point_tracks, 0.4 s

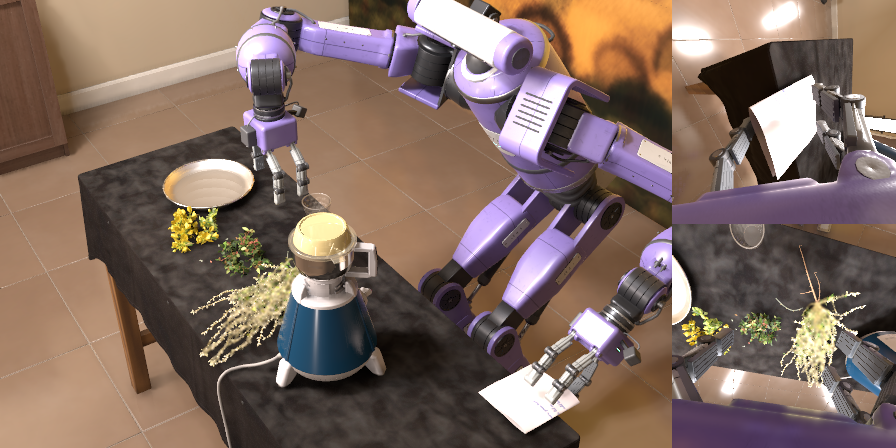R -129 -86 1929, 3 82 58, 53 48 -70, 128. L 403 312 1687, -64 77 5, -57 -42 -71, 86. Camera 1256, -3 -82 -58
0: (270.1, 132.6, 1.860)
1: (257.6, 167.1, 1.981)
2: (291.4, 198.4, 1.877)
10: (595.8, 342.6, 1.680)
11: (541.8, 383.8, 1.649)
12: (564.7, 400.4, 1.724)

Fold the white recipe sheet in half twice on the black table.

10: (592.6, 350.3, 1.687)
11: (541.8, 393.8, 1.666)
12: (559.3, 405.8, 1.723)
